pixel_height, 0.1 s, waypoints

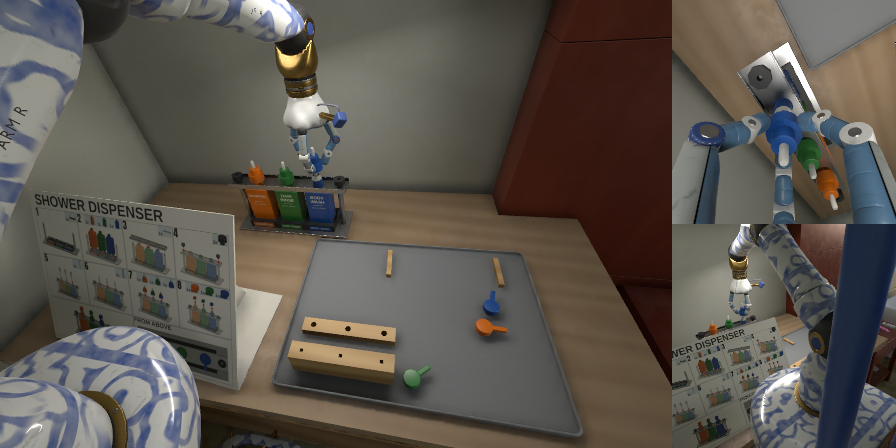R -81 350 587, 0 100 0, -95 0 -32, 30, tips 0 -23 146, 20 11 146, -20 11 146. Base. Camera 538, -6 68 73, 100 9 0

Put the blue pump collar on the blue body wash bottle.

R313164180501503500485t500512495i485490492m515492493 B500500500
